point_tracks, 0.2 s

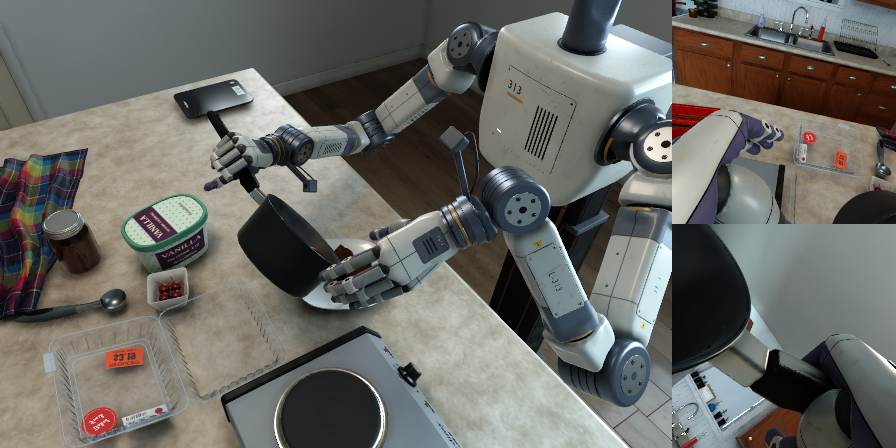R -228 -74 889, -80 55 -24, 11 -26 -96, 0, tips 10 22 123, 20 36 70, 6 38 65, -9 35 61, -17 26 91. L 25 45 685, -65 19 73, 59 -48 65, 96, tips 15 12 123, 21 -106 124, 4 -106 125, -13 -107 122, -28 -104 102. Base. Camera 815, 0 -72 -69
0: (264.5, 148.1, 0.918)
1: (209.8, 184.0, 0.899)
2: (208.3, 180.2, 0.880)
3: (0.010, 0.022, 0.123)
4: (0.020, 0.036, 0.070)
5: (0.006, 0.038, 0.065)
6: (-0.009, 0.035, 0.061)
7: (-0.017, 0.026, 0.091)
10: (420.1, 240.5, 0.597)
11: (375.2, 234.3, 0.722)
12: (328.1, 278.2, 0.647)
13: (0.015, 0.012, 0.123)
14: (0.021, -0.106, 0.124)
15: (0.004, -0.106, 0.125)
16: (-0.013, -0.107, 0.122)
17: (-0.028, -0.104, 0.102)
base: (0.000, 0.000, 0.000)

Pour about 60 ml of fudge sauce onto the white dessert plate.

0: (264.3, 146.2, 0.916)
1: (210.2, 183.1, 0.898)
2: (208.5, 179.2, 0.879)
3: (0.010, 0.023, 0.123)
4: (0.020, 0.036, 0.069)
5: (0.007, 0.040, 0.061)
6: (-0.008, 0.036, 0.055)
7: (-0.016, 0.025, 0.091)
10: (420.9, 239.9, 0.597)
11: (375.8, 233.8, 0.722)
12: (328.8, 277.6, 0.647)
